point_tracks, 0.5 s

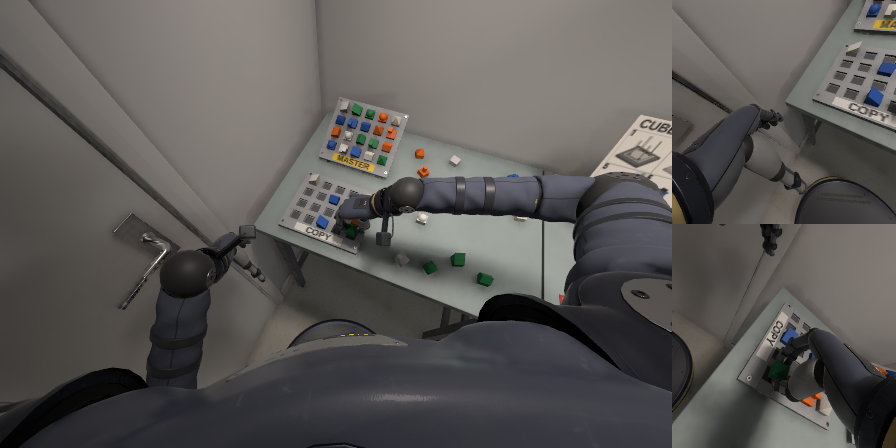R 43 14 677, 0 48 88, -93 -31 17, 23, tips 15 27 124, 24 65 125, 6 65 125, -10 43 56, -22 42 51. L -204 85 591, 33 45 83, 52 65 -55, 96, tips 15 12 123, 21 -106 124, 4 -106 125, -13 -107 122, -28 -104 102. Base. Camera 653, 0 -48 -88
0: (353.4, 204.5, 0.571)
1: (357.8, 230.4, 0.673)
2: (343.2, 225.5, 0.680)
3: (0.015, 0.027, 0.124)
4: (0.024, 0.065, 0.125)
5: (0.006, 0.065, 0.125)
6: (-0.010, 0.043, 0.056)
7: (-0.022, 0.042, 0.051)
10: (215.2, 238.8, 0.491)
11: (259.8, 276.4, 0.559)
12: (244.2, 241.5, 0.623)
13: (0.015, 0.012, 0.123)
14: (0.021, -0.106, 0.124)
15: (0.004, -0.106, 0.125)
16: (-0.013, -0.107, 0.122)
17: (-0.028, -0.104, 0.102)
base: (0.000, 0.000, 0.000)

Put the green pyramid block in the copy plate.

0: (353.2, 206.9, 0.582)
1: (355.1, 231.1, 0.685)
2: (345.6, 227.9, 0.689)
3: (0.017, 0.043, 0.119)
4: (0.023, 0.057, 0.123)
5: (0.005, 0.058, 0.122)
6: (-0.010, 0.044, 0.055)
10: (215.2, 238.8, 0.491)
11: (259.7, 276.4, 0.559)
12: (244.1, 241.5, 0.624)
